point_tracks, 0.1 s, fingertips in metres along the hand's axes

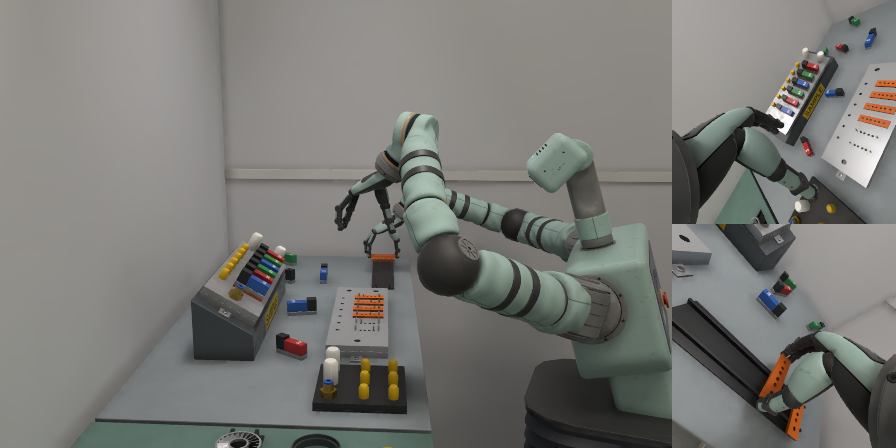R 133 85 1844, -1 97 23, -100 -2 8, 63, tips 13 1 105, 18 76 105, 3 77 105. L 59 5 1240, 1 98 22, 91 9 -41, 81, tips 13 10 103, 18 -89 104, 3 -90 105. Base. Camera 549, 0 -97 -22
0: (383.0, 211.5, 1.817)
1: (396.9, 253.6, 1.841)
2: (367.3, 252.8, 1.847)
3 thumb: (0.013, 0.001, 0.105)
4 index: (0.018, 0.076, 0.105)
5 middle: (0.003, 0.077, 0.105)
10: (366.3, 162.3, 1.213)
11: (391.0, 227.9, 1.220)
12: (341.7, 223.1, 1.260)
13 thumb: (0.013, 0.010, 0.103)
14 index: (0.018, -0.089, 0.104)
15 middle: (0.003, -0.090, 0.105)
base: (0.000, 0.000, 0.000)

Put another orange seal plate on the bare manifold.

0: (381.5, 210.9, 1.764)
1: (393.2, 254.2, 1.788)
2: (368.1, 253.6, 1.794)
3 thumb: (0.013, 0.017, 0.105)
4 index: (0.017, 0.067, 0.106)
5 middle: (0.003, 0.072, 0.105)
10: (366.2, 162.4, 1.213)
11: (390.9, 228.0, 1.219)
12: (341.6, 223.1, 1.260)
